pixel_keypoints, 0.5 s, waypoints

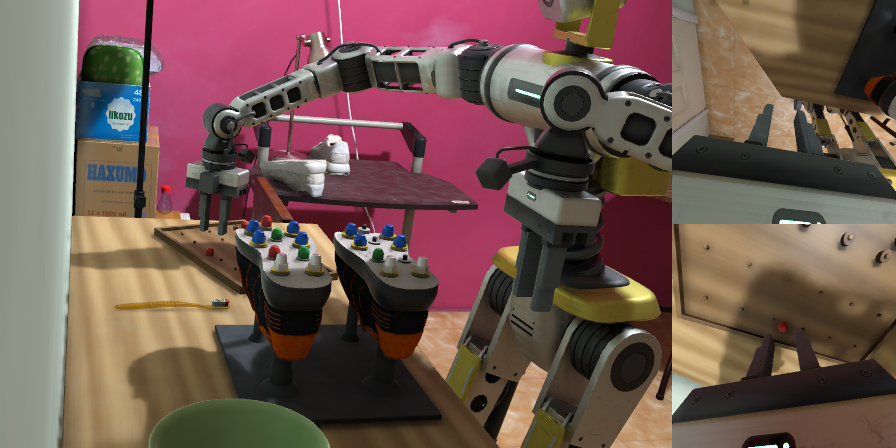R -239 5 1653, -12 95 27, 93 20 -30, 29. L 211 74 908, -12 95 29, -26 -31 92, 30. Base. Camera 1350, 12 -95 -28

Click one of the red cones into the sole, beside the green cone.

R379446507363531506387537508 L716440500 B500500500
